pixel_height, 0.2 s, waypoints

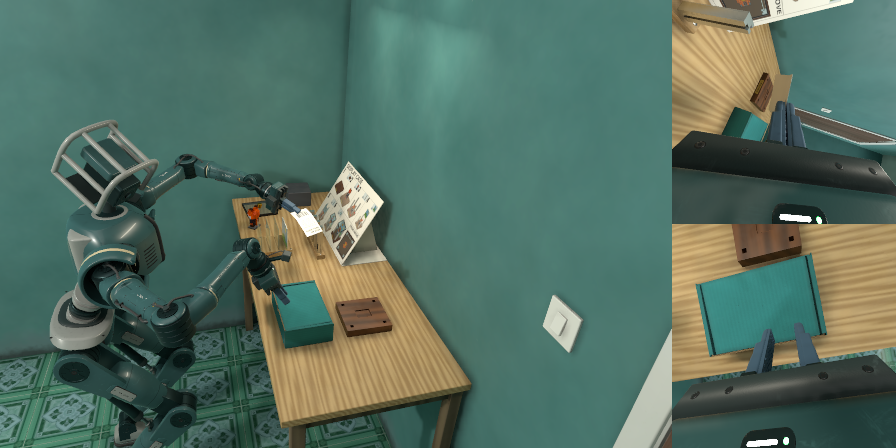R -113 884 1162, 48 86 14, 29 -1 -96, 28. L -106 807 1578, 82 33 -47, 26 -94 -21, 0. Base. Camera 1029, 2 48 88, 100 -5 0

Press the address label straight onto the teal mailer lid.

R283296145 L297222207498513498499 B500500500
